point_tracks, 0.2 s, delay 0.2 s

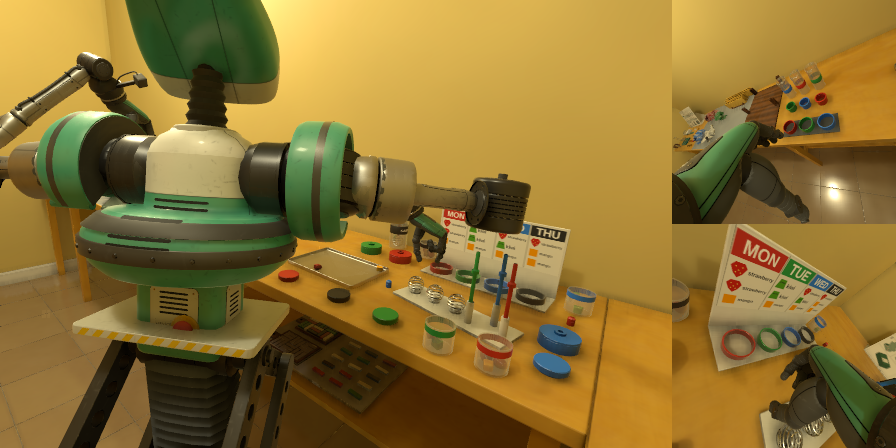R 261 96 971, -4 97 25, 100 6 -6, 20, tips 15 22 124, 15 71 126, 6 43 74, -10 40 66, -22 39 59. L -544 -207 960, -5 97 25, -15 24 -96, 96, tips 15 12 123, 21 -106 124, 4 -106 125, -13 -107 122, -28 -104 102. Base. Camera 408, 5 -97 -25
0: (432.5, 215.5, 0.941)
1: (420.5, 256.5, 0.972)
2: (435.0, 257.5, 0.970)
3: (0.015, 0.022, 0.124)
4: (0.015, 0.071, 0.126)
5: (0.006, 0.043, 0.074)
6: (-0.010, 0.040, 0.066)
7: (-0.022, 0.039, 0.059)
10: (134.7, 102.9, 0.929)
11: (123.6, 149.3, 0.904)
12: (152.8, 147.7, 1.015)
13: (0.015, 0.012, 0.123)
14: (0.021, -0.106, 0.124)
15: (0.004, -0.106, 0.125)
16: (-0.013, -0.107, 0.122)
17: (-0.028, -0.104, 0.102)
base: (0.000, 0.000, 0.000)

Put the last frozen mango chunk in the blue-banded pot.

0: (398.3, 210.0, 0.996)
1: (387.7, 248.8, 1.030)
2: (401.3, 250.2, 1.023)
7: (-0.022, 0.040, 0.059)
10: (134.6, 102.9, 0.930)
11: (123.5, 149.3, 0.904)
12: (152.8, 147.7, 1.016)
